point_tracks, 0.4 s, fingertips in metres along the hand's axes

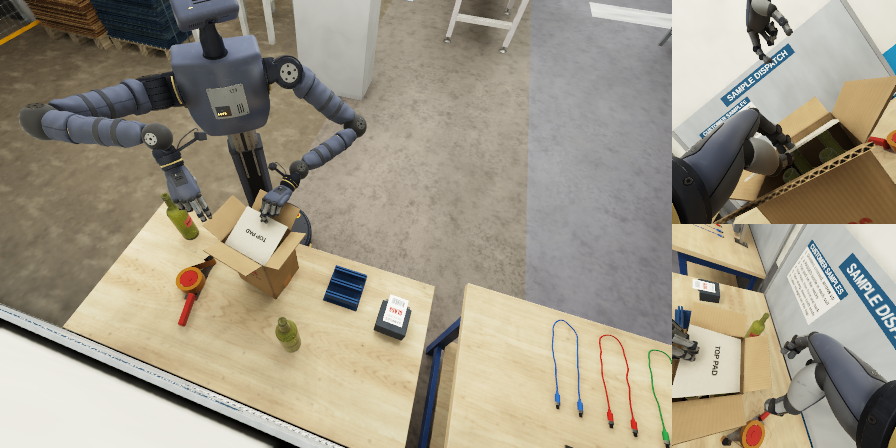R -404 -54 959, 1 54 84, 49 73 -48, 76, tips 15 1 124, 24 92 125, 7 92 125, -10 40 66, -21 40 59. L -257 -18 1160, -35 89 30, 37 -17 92, 1, tips 15 -36 125, 23 -51 126, 6 -52 124, -10 -42 56, -22 -42 51. Base. Camera 1320, 1 -55 -84
0: (184.5, 178.7, 0.858)
1: (196.1, 194.2, 0.982)
2: (205.5, 216.5, 0.936)
3 thumb: (0.015, 0.001, 0.124)
4 index: (0.024, 0.092, 0.125)
5 middle: (0.007, 0.092, 0.125)
6 ring: (-0.010, 0.040, 0.066)
7 little: (-0.021, 0.040, 0.059)
10: (273.9, 187.6, 1.124)
11: (266.0, 217.6, 1.169)
12: (262.8, 218.5, 1.150)
13 thumb: (0.015, -0.036, 0.125)
14 index: (0.023, -0.051, 0.126)
15 middle: (0.006, -0.052, 0.124)
16 ring: (-0.010, -0.042, 0.056)
17 little: (-0.022, -0.042, 0.051)
base: (0.000, 0.000, 0.000)

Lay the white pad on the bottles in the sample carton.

0: (184.5, 178.9, 0.858)
1: (196.2, 194.4, 0.981)
2: (205.5, 216.7, 0.936)
3 thumb: (0.015, 0.002, 0.124)
6 ring: (-0.010, 0.040, 0.065)
7 little: (-0.022, 0.040, 0.058)
10: (273.6, 188.4, 1.125)
11: (266.5, 218.2, 1.174)
12: (263.3, 219.2, 1.155)
13 thumb: (0.017, -0.059, 0.115)
14 index: (0.021, -0.040, 0.122)
15 middle: (0.005, -0.044, 0.120)
16 ring: (-0.011, -0.043, 0.055)
17 little: (-0.021, -0.041, 0.051)
